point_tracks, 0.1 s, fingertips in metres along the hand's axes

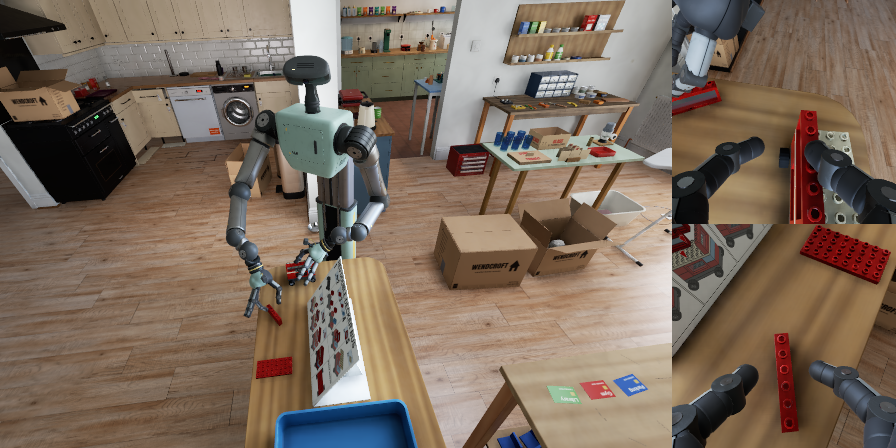R -260 325 1231, 39 92 4, -79 36 -50, 39, tips 0 -29 145, 23 102 130, 0 27 147, -23 102 130. L -169 180 1337, -79 56 24, -20 -61 77, 31, tips 0 25 145, 23 -103 129, 0 -23 146, -23 -103 129. Base. Camera 1883, -3 -79 -61
0: (258.8, 276.2, 1.226)
1: (277.1, 299.7, 1.246)
2: (264.0, 306.9, 1.216)
3 thumb: (0.000, -0.029, 0.145)
4 index: (0.023, 0.102, 0.130)
5 middle: (0.000, 0.027, 0.147)
6 ring: (-0.023, 0.102, 0.130)
10: (317.7, 249.2, 1.308)
11: (296.0, 260.0, 1.357)
12: (297.1, 268.2, 1.318)
13 thumb: (0.000, 0.025, 0.145)
14 index: (0.023, -0.103, 0.129)
15 middle: (0.000, -0.023, 0.146)
16 ring: (-0.023, -0.103, 0.129)
base: (0.000, 0.000, 0.000)

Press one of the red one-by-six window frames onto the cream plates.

0: (258.7, 276.1, 1.225)
1: (277.0, 299.7, 1.246)
2: (263.9, 306.9, 1.216)
3 thumb: (0.000, -0.030, 0.145)
4 index: (0.023, 0.103, 0.129)
6 ring: (-0.023, 0.103, 0.129)
10: (317.5, 248.7, 1.307)
11: (296.0, 259.9, 1.355)
12: (297.1, 268.0, 1.316)
13 thumb: (0.000, 0.026, 0.145)
16 ring: (-0.023, -0.103, 0.128)
